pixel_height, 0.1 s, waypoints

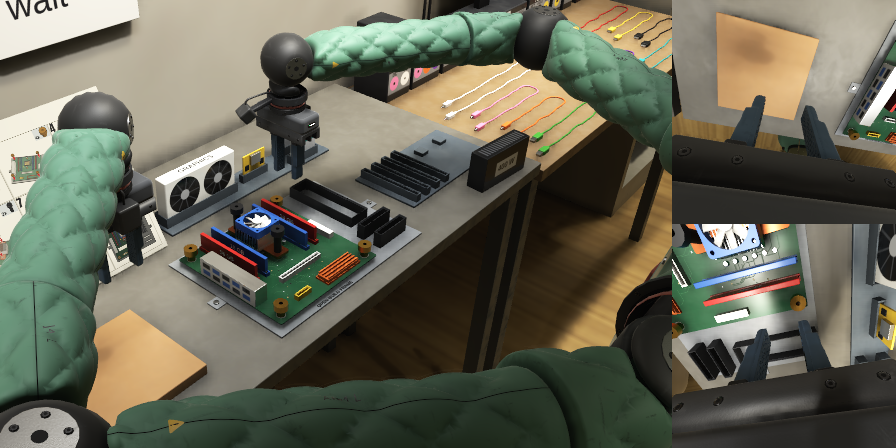R -64 711 1196, 1 100 0, -76 1 65, 34. L -274 647 819, 0 100 0, 65 -1 76, 42. Camera 823, 2 57 82, 100 -3 0

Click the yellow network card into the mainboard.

R271150110501499501500 L119264175501500500500
